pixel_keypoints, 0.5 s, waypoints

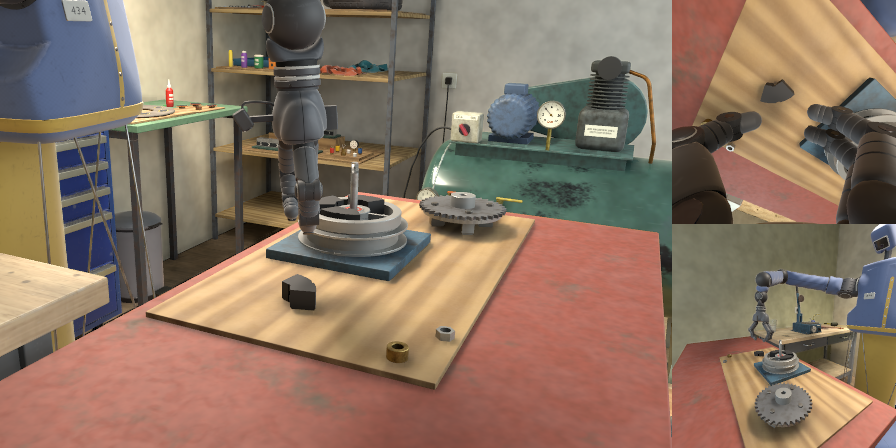R -42 -5 886, 4 96 27, -15 -26 96, 54, tips 0 -39 163, 15 37 165, -15 38 165. Camera 374, 3 -96 -29

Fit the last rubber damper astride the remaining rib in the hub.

R461429493459573493461543498t500500499i500500500m500501500
